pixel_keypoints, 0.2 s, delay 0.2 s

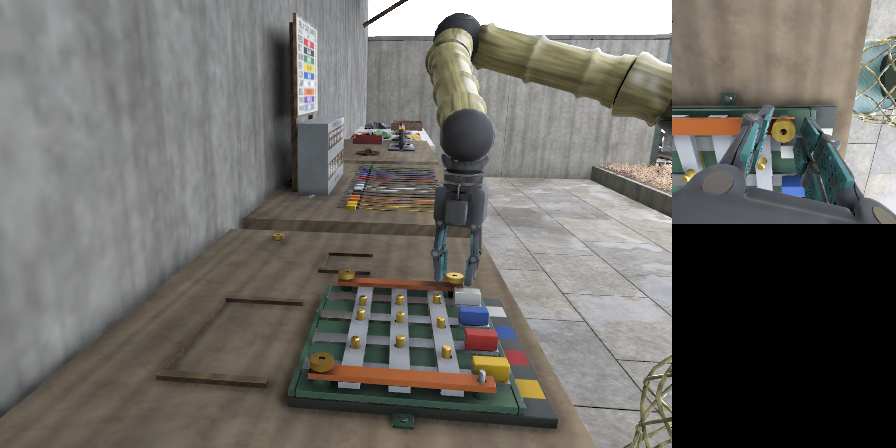R 209 79 863, -1 96 27, 91 12 -39, 38. Base. Camera 373, 1 -97 -26

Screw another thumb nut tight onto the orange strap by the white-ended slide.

R623466500613564496623569505 B500500500
